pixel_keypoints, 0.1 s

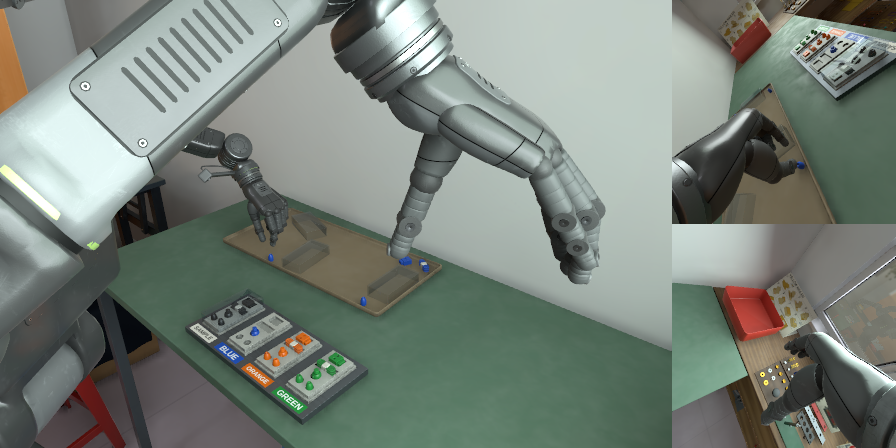R 105 16 381, 3 90 44, 99 4 -14, 96, tips 15 -12 123, 21 106 124, 4 106 125, -13 107 122, -28 104 102. L -161 36 1259, 7 91 41, -71 -24 66, 12, tips 15 -26 124, 15 -64 126, 6 -43 74, -10 -40 66, -22 -40 59. Base. Camera 661, -3 -89 -45

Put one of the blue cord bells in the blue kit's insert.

R662280500563527500728538500 L427459514429525512436529517t500498500i500499500m500499500r500500501l500500500 B500500500
